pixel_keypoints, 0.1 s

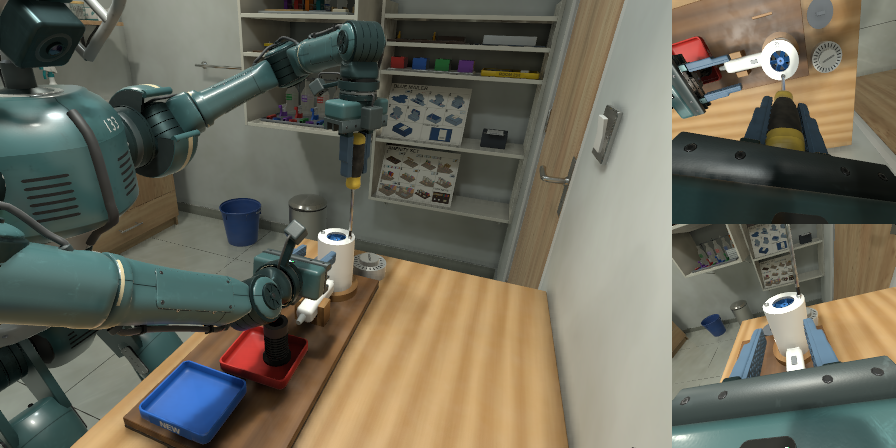R -36 55 705, 35 -23 91, 93 19 -31, 46. L 33 -102 724, -3 90 43, 74 -27 62, 29. Base. Camera 508, 3 -90 -43

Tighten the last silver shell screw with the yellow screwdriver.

R448580500 L520315501527416484506417516 B500500500
